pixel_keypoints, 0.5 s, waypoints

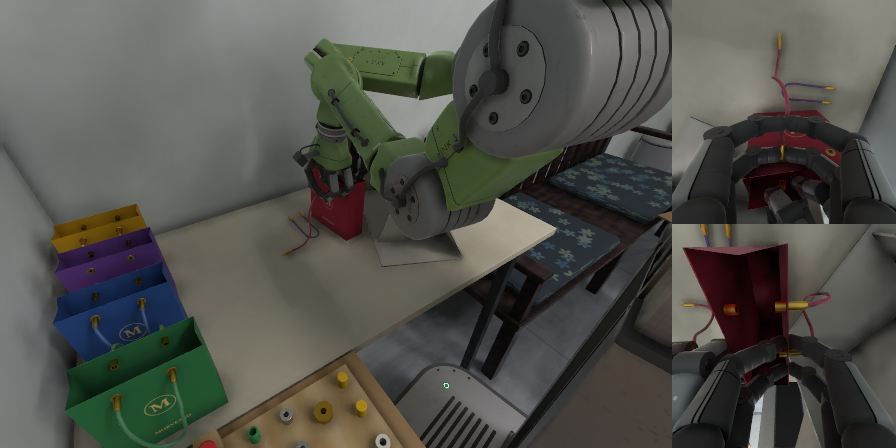R 36 -112 771, 22 90 38, 77 -40 50, 0, tips 18 -3 145, 18 9 147, -18 10 146, -18 -2 145. L -21 -70 741, -9 71 70, -63 -59 51, 0, tips 19 7 131, 18 -5 131, -18 -10 129, -18 9 130. Base. Camera 509, -2 -81 -59

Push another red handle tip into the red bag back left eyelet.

R502355499509433495517427500t500512493i500475488m500477489r500518488 L493388500486451502492460497t500480484i500529474m500527479r500473478 B500500500
